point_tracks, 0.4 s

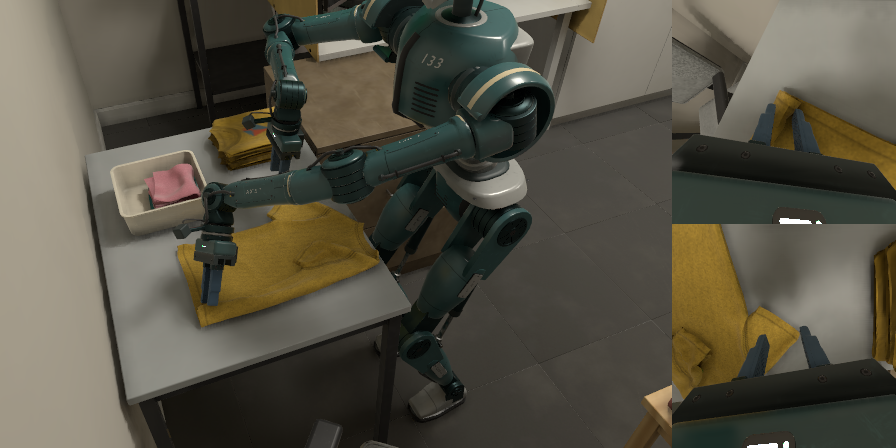R -139 -124 1448, -18 77 61, -38 -63 68, 44. L -260 154 1237, -10 99 -3, -55 -3 83, 25. Base. Camera 988, 0 -73 -68
0: (284.0, 128.5, 1.375)
1: (281.8, 179.3, 1.427)
2: (273.3, 164.2, 1.470)
10: (215.0, 239.6, 1.241)
11: (204.5, 296.2, 1.256)
12: (212.8, 299.1, 1.219)
base: (0.000, 0.000, 0.000)

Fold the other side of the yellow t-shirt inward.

0: (284.0, 128.4, 1.375)
1: (281.9, 179.3, 1.426)
2: (273.4, 164.1, 1.470)
10: (214.0, 229.8, 1.240)
11: (201.6, 284.9, 1.266)
12: (211.3, 289.7, 1.220)
